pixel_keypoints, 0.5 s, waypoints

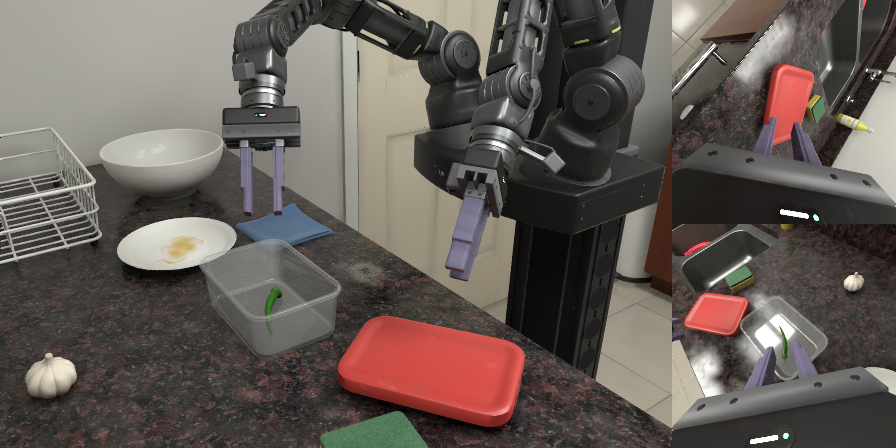R -104 -25 898, 3 97 -23, -100 3 -2, 30. L 158 54 806, -33 90 -28, -31 -38 -87, 27. Camera 492, -2 -91 -42

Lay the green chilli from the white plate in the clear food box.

R425342508444457509409459509 L645438500
